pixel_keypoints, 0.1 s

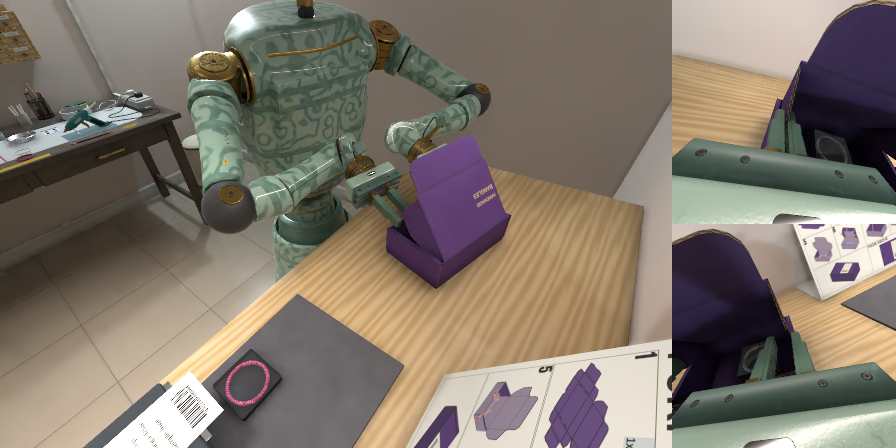R 129 -15 601, 54 70 -47, -84 42 -33, 22. L 290 -79 664, 64 64 -44, -76 40 -52, 2. Base. Camera 475, -7 -77 -63

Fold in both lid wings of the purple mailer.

R521426512564476512547489512 L590399501631447504634442499 B500500500
